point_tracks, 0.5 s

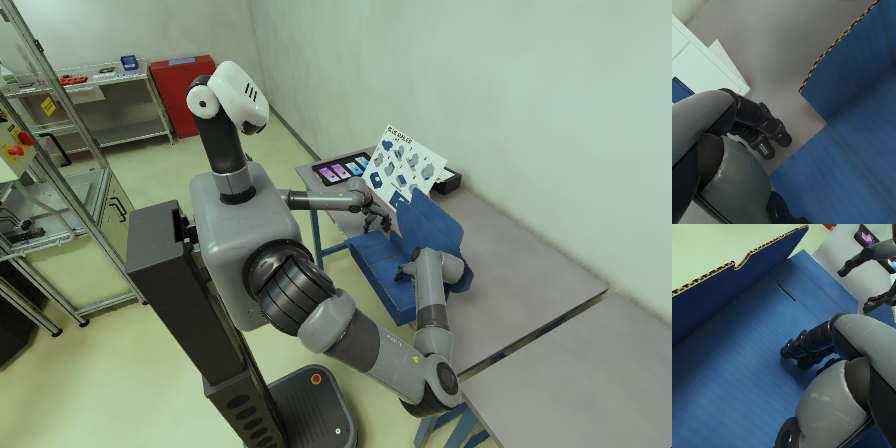R 245 215 1018, 5 77 64, -47 -55 69, 96, tips 17 -13 121, 29 104 124, 6 107 125, -18 107 121. L 163 21 1248, -8 79 61, -95 13 -29, 69, tips 17 -4 124, 27 -89 125, 6 -89 125, -16 -90 121. Base. Camera 1737, -5 -76 -64
0: (412.8, 262.9, 0.941)
1: (420.2, 300.1, 0.978)
2: (398.0, 275.9, 1.058)
3: (0.017, -0.013, 0.121)
4: (0.029, 0.104, 0.124)
5: (0.006, 0.107, 0.125)
6: (-0.018, 0.107, 0.121)
10: (379.9, 203.9, 1.175)
11: (364.9, 229.7, 1.235)
12: (384.7, 226.8, 1.260)
13: (0.017, -0.004, 0.124)
14: (0.027, -0.089, 0.125)
15: (0.006, -0.089, 0.125)
16: (-0.016, -0.090, 0.121)
base: (0.000, 0.000, 0.000)

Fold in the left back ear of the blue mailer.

0: (413.0, 263.0, 0.942)
1: (420.3, 300.2, 0.978)
2: (398.2, 276.0, 1.059)
4: (0.029, 0.106, 0.124)
5: (0.006, 0.106, 0.125)
10: (384.7, 195.8, 1.143)
11: (368.8, 222.7, 1.202)
12: (389.2, 220.0, 1.229)
14: (0.027, -0.090, 0.125)
15: (0.006, -0.090, 0.125)
16: (-0.017, -0.090, 0.121)
